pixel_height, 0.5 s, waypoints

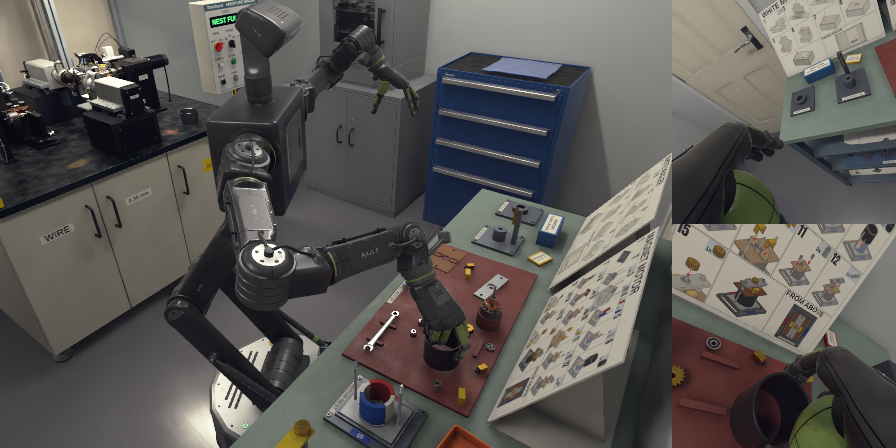R 204 709 684, 0 100 0, 64 0 -77, 67, tips 16 8 125, 23 91 127, 6 89 125, -10 40 60, -21 40 55. L 167 469 1375, 0 100 0, -99 0 15, 96, tips 15 12 123, 21 -106 124, 4 -106 125, -13 -107 122, -28 -104 102. Base. Camera 775, -1 53 85, 100 1 0

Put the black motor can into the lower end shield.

R441336074500500500485t500526497i499494500m500482497r500501497l500501497 L393110306500500500500t500500500 B500500500
